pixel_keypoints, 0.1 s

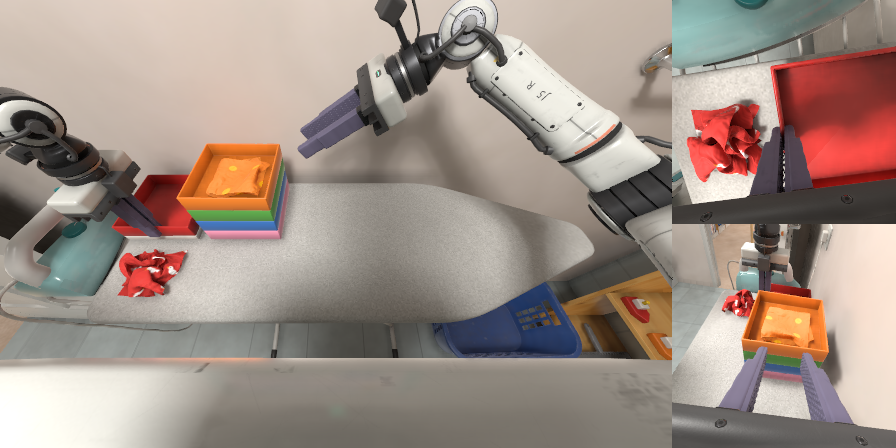R -50 -151 404, -82 33 47, 0 -82 58, 44. L -406 13 500, 0 58 82, 0 -82 58, 3. Base. Head 0 55. Camera 1343, 0 -57 -82

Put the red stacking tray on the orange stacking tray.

L275451498320502495316512502 B500500500 E500500
